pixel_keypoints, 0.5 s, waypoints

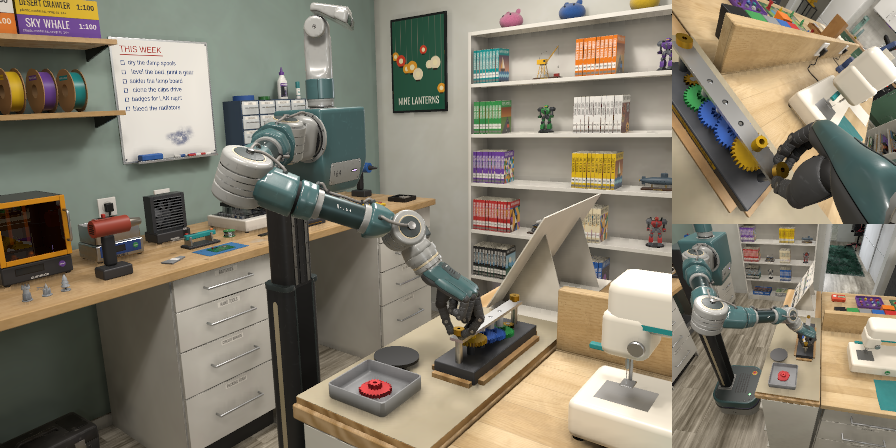R 239 204 1104, 4 98 21, 94 4 -34, 12, tips 14 33 124, 24 60 125, 6 60 124, -10 43 56, -22 42 51. Base. Camera 550, -5 -98 -20

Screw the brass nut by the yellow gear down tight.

R621567499618652502623658495t503521492i498490496m500493497r500500500l501499501
